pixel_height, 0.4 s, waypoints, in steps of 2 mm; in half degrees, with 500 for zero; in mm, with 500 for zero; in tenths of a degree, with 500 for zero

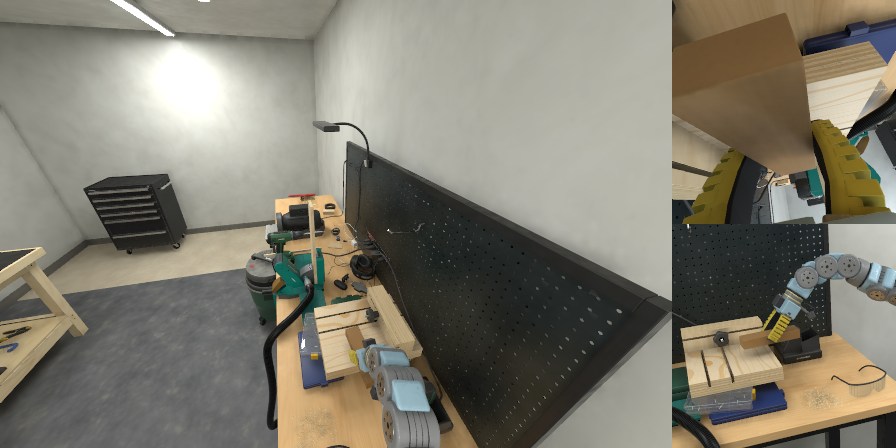R 85 736 458, -19 77 61, -95 0 -30, 48. Base. Camera 1812, 0 47 88, 100 0 0

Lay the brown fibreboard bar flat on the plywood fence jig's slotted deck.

R361351538500500500482 B582443599
